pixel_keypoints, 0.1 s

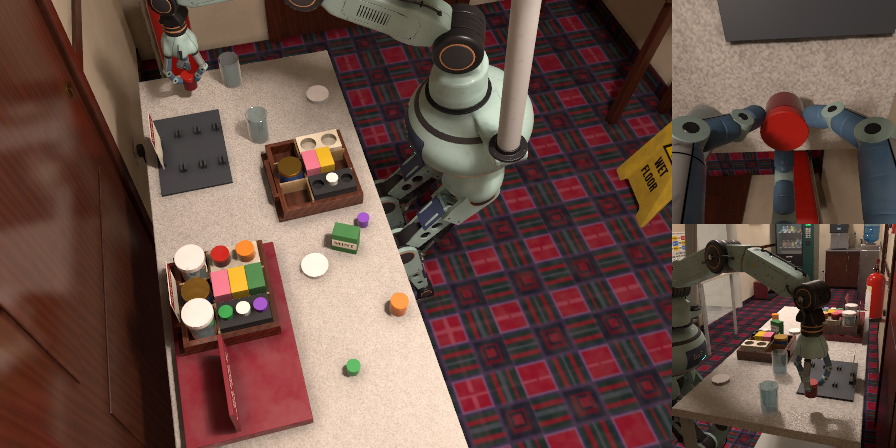R -400 -403 1673, 0 55 83, -95 -26 18, 34, tips 0 -25 146, 22 13 146, -21 12 146. Base. Camera 1260, 0 -55 -83

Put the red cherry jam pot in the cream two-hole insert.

R345213480362271482348266480t500510496i487492494m513493494 B500500500
